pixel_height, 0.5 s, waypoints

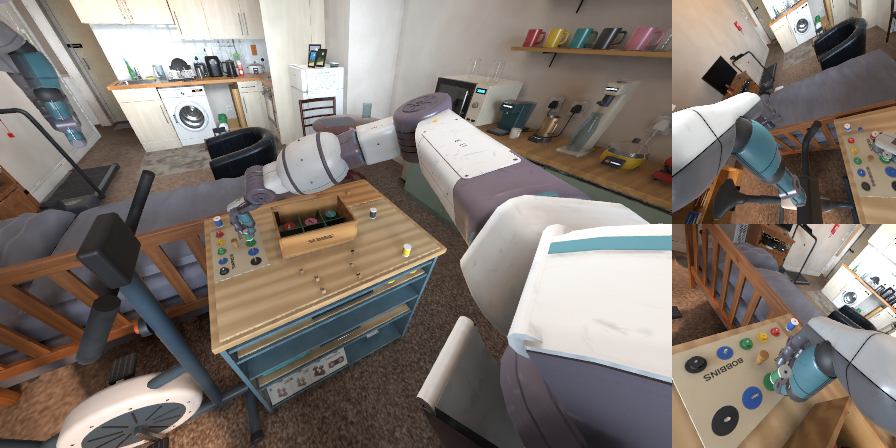R -324 546 608, -1 100 0, -82 -1 58, 18, tips 22 38 153, 34 76 154, 9 77 154. L -491 131 431, 0 100 0, 73 0 -68, 119, tips 22 14 152, 30 -130 154, 6 -130 154. Camera 622, 0 64 77, 100 0 0

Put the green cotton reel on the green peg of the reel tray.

R247233063500500500485t501509498i499496499m500495498 L069127491
